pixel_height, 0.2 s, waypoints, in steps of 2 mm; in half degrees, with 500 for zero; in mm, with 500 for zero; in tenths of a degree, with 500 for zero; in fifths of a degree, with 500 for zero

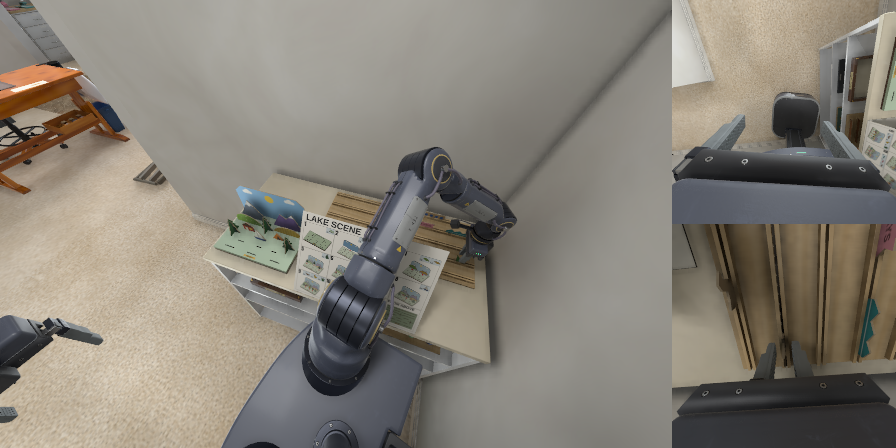R 462 712 412, 0 100 0, 34 0 94, 22. L -461 435 35, 0 100 0, 53 0 85, 110. Base. Head -58 52. Camera 1588, 0 79 62, 100 0 0

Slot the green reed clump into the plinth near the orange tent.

R461257432500499500500 L051373576500500500500 B500500500 E501500
